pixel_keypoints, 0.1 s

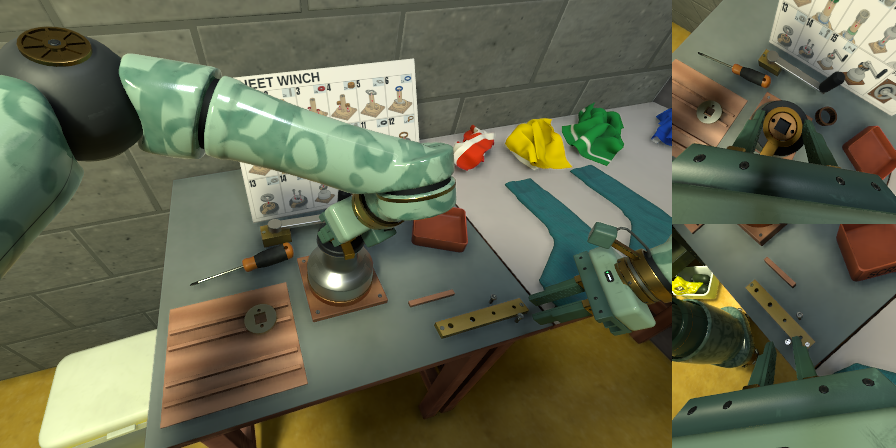R 327 134 508, -56 47 68, 24 -69 68, 24. L 8 6 507, -33 24 91, 82 -41 40, 52. Base. Head 6 46. Camera 1297, 0 -70 -72

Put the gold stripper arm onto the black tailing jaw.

L536472500525488506480522494 E501500
